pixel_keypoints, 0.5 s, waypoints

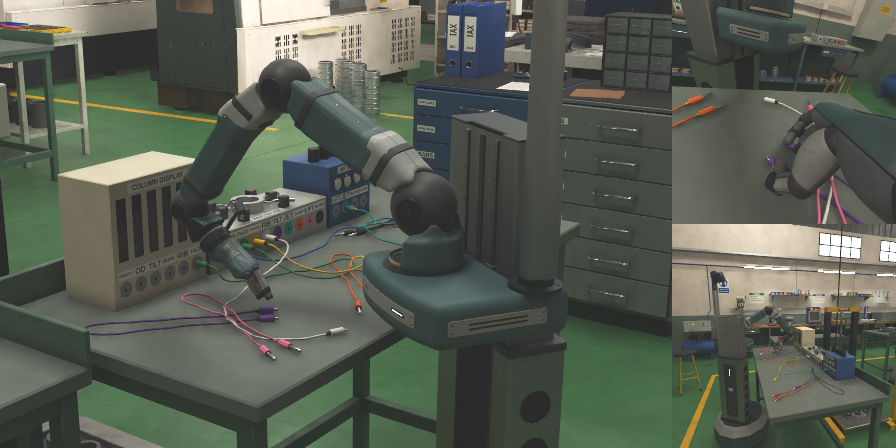R -140 144 2094, 48 77 43, 39 26 -88, 13, tips 17 27 106, 17 67 108, 6 44 74. Base. Camera 767, 0 -96 -28

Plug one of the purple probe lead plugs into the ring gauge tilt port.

R399571506427632507433642505t499500500i500500500m500500500 B500500500
